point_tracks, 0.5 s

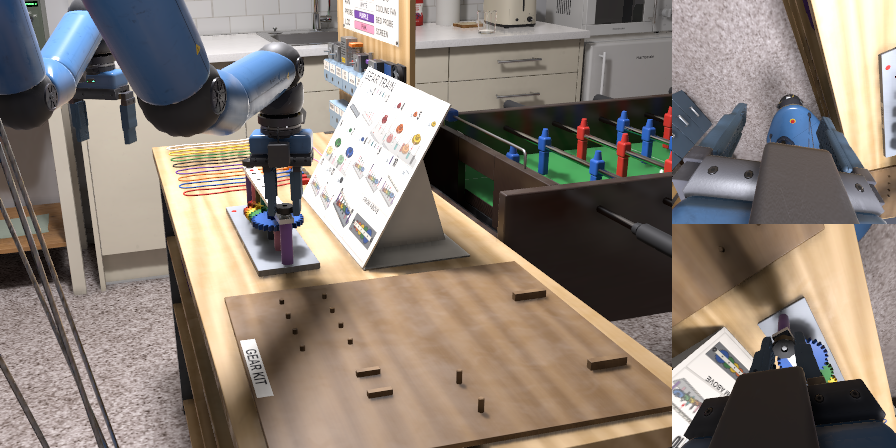R -83 -28 1311, 2 94 34, -100 0 7, 28. L -435 -168 1545, 3 94 34, 95 8 -31, 94. Base. Camera 524, -3 -94 -34
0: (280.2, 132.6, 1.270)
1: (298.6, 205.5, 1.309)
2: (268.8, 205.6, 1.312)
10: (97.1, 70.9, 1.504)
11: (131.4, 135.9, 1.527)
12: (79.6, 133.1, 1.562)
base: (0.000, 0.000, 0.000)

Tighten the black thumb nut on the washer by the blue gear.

0: (280.6, 132.3, 1.269)
1: (303.1, 205.2, 1.308)
2: (265.1, 205.4, 1.312)
10: (97.2, 70.8, 1.504)
11: (131.5, 135.8, 1.527)
12: (79.7, 133.0, 1.562)
